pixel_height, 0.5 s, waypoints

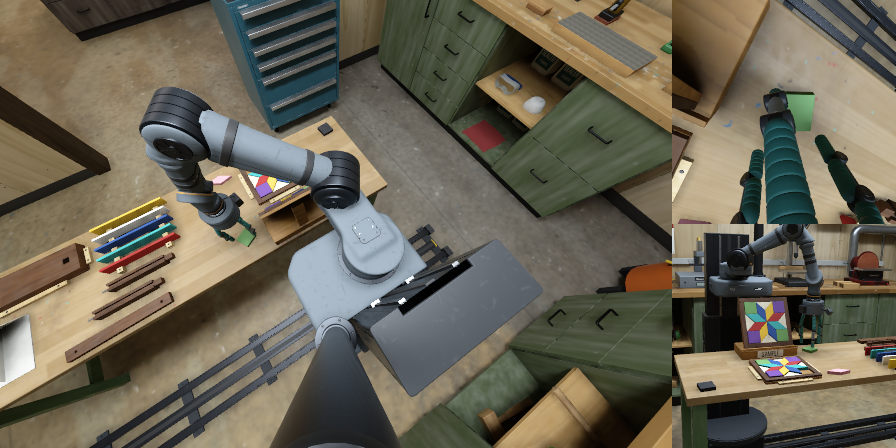R -353 789 282, 0 100 0, 29 0 -96, 78. Base. Camera 839, 0 93 36, 100 0 0

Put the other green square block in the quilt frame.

R243234038500500500500 B500500500
